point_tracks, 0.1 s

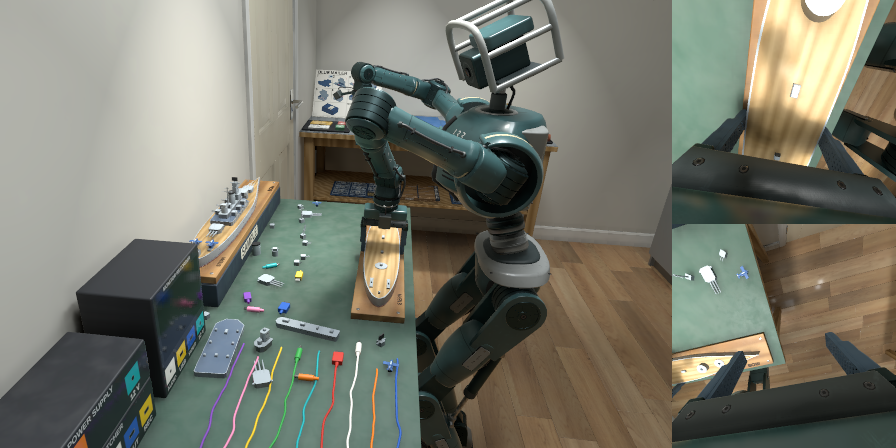R 82 -294 1662, -2 91 42, 13 -41 90, 110. L 127 65 1345, -3 91 42, 99 8 -9, 94. Base. Camera 655, 3 -91 -42
0: (361.0, 99.5, 1.612)
1: (357.8, 140.7, 1.603)
2: (361.1, 130.9, 1.721)
10: (384.9, 206.2, 1.294)
11: (402.4, 248.5, 1.340)
12: (360.7, 245.0, 1.350)
base: (0.000, 0.000, 0.000)

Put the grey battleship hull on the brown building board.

0: (360.9, 99.6, 1.612)
1: (357.7, 140.7, 1.603)
2: (361.0, 130.9, 1.721)
10: (384.8, 206.2, 1.294)
11: (405.2, 248.7, 1.339)
12: (357.9, 244.8, 1.351)
